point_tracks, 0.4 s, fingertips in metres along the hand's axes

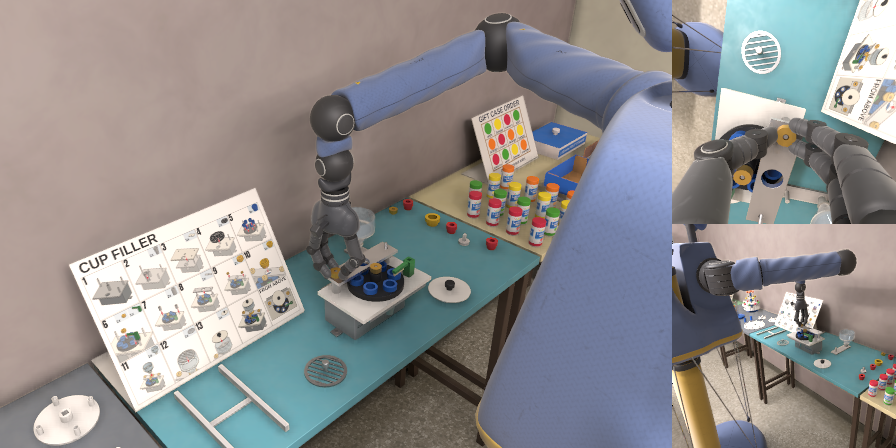R 1 102 1361, 2 85 52, -82 -29 50, 12, tips 0 -19 176, 15 15 177, -15 16 178. Base. Camera 961, -1 -86 -52
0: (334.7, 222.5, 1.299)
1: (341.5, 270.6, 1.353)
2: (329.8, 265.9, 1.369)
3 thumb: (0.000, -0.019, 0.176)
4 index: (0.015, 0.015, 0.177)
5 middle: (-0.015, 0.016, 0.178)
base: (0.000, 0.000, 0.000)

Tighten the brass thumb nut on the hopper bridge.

0: (334.6, 222.3, 1.299)
1: (342.4, 270.8, 1.351)
2: (328.7, 265.4, 1.370)
3 thumb: (0.000, -0.022, 0.176)
4 index: (0.015, 0.019, 0.178)
5 middle: (-0.015, 0.020, 0.178)
